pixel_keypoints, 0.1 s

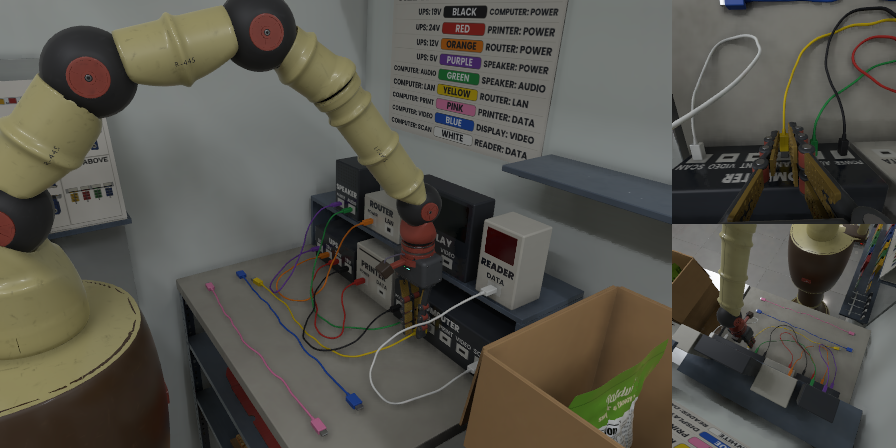R 168 214 1032, 5 90 43, -54 -33 77, 14. Base. Camera 660, 0 -92 -40

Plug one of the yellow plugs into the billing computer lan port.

R584575504587653507578643501 B500500500
